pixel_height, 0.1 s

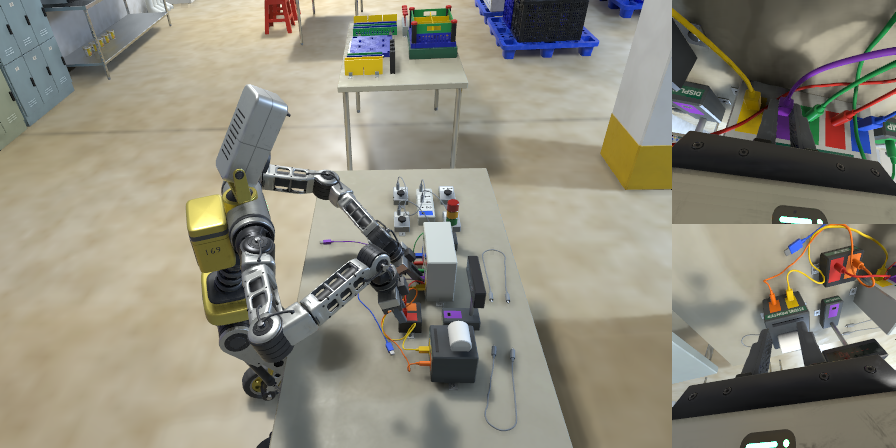R 102 968 894, 32 94 9, 2 -10 99, 34. L 196 1158 1219, 61 79 -4, 7 0 100, 16. Base. Camera 1208, -4 60 80, 100 7 0

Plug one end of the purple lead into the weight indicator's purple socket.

R401311238500500500500 L422276051499500497485 B500500500
